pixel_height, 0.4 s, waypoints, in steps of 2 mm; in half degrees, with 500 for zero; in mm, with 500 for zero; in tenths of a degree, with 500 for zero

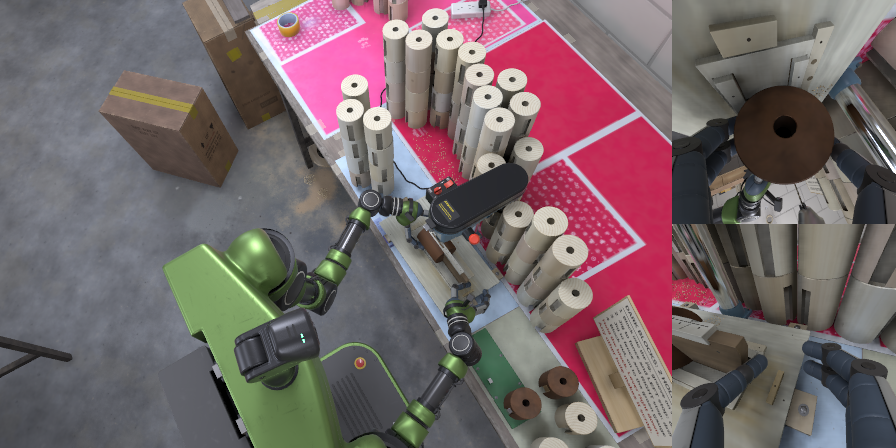R 242 1519 422, 53 50 69, 79 0 -61, 37, tips 0 -26 145, 12 28 146, -12 28 146. L 122 1511 607, 62 61 -50, 78 -43 45, 74, tips 0 45 145, 12 -46 146, -12 -46 146. Base. Camera 2319, -12 91 40, 99 13 0

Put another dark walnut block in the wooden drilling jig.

R477294409501498499506t500494501i500500500m500500500 L430235404500500500485t500467493i500526496m500528496 B500500500
